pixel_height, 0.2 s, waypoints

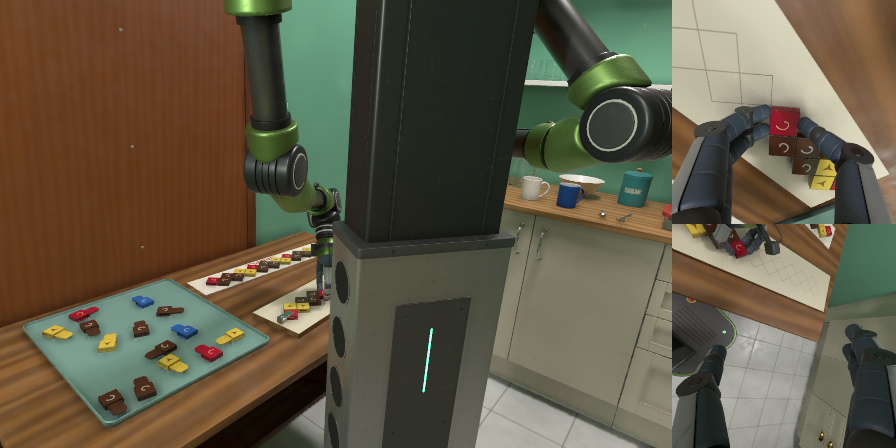R 213 326 986, -17 83 53, 26 -48 84, 126, tips 0 -75 146, 12 74 147, -12 74 147. L -4 537 1058, 0 100 0, 15 0 -99, 28, tips 0 23 146, 12 -22 147, -12 -22 147. Base. Camera 570, 1 31 95, 100 -5 0

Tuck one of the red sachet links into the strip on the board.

R418227244i500500500m500500500 L324290033500500500485t500495498i500503499m500503499 B500500500
